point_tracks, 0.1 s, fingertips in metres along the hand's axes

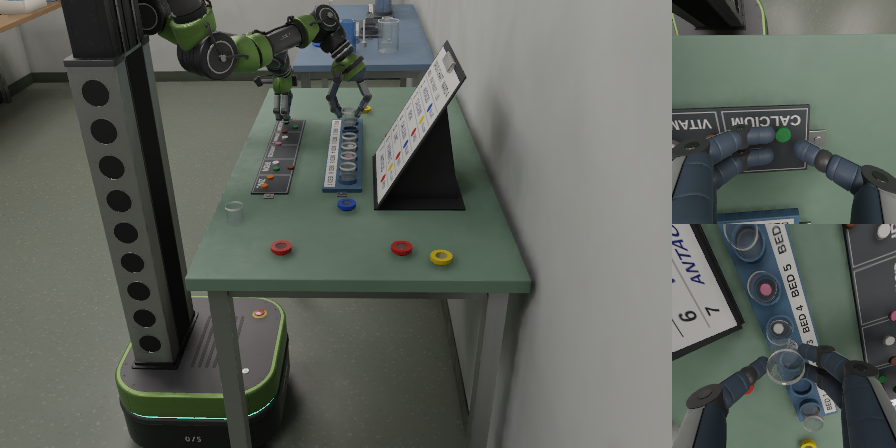R 35 -299 1628, 2 87 49, -96 -12 25, 29, tips 0 -23 145, 12 23 146, -12 23 146. L -152 -322 1853, 3 84 54, 15 -54 83, 18, tips 0 18 130, 12 -17 131, -12 -17 131. Base. Camera 655, -2 -87 -49
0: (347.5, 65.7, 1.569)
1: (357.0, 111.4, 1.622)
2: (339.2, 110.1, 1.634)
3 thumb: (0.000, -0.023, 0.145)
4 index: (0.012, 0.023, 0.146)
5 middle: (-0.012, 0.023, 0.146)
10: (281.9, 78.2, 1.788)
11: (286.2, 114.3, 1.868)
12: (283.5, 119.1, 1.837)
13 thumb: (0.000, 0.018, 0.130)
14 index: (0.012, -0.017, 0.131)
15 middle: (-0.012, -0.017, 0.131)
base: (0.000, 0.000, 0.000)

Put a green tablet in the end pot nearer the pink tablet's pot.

0: (348.7, 71.9, 1.619)
1: (355.3, 115.8, 1.674)
2: (343.2, 115.0, 1.682)
3 thumb: (0.000, -0.016, 0.143)
4 index: (0.012, 0.016, 0.145)
5 middle: (-0.012, 0.017, 0.144)
